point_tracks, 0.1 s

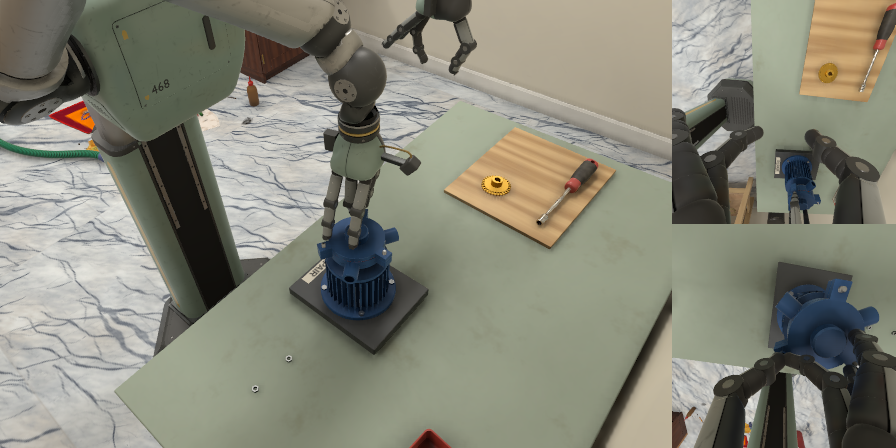R 42 -33 823, 6 68 73, -46 66 -59, 0, tips 0 -7 142, 23 78 145, 0 6 144, -23 78 145. L 189 -302 916, 5 69 72, 75 45 -48, 47, tips 0 33 145, 23 -103 129, 0 -32 146, -23 -103 129. Base. Camera 761, -5 -68 -73
0: (358.7, 145.0, 0.736)
1: (363.2, 199.0, 0.829)
2: (358.0, 206.8, 0.817)
3: (0.000, -0.007, 0.142)
4: (0.023, 0.078, 0.145)
5: (0.000, 0.006, 0.144)
6: (-0.023, 0.078, 0.145)
10: (444.8, -7.8, 0.829)
11: (453.4, 64.4, 0.900)
12: (422.4, 53.7, 0.932)
13: (0.000, 0.033, 0.145)
14: (0.023, -0.103, 0.129)
15: (0.000, -0.032, 0.146)
16: (-0.023, -0.103, 0.129)
base: (0.000, 0.000, 0.000)

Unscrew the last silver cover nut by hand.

0: (359.5, 149.7, 0.740)
1: (360.7, 202.7, 0.834)
2: (361.3, 211.2, 0.821)
3: (0.000, 0.002, 0.139)
5: (0.000, -0.010, 0.137)
6: (-0.023, 0.079, 0.145)
10: (445.4, -7.3, 0.829)
11: (454.0, 65.0, 0.899)
12: (422.7, 54.0, 0.932)
14: (0.023, -0.102, 0.129)
16: (-0.023, -0.102, 0.129)
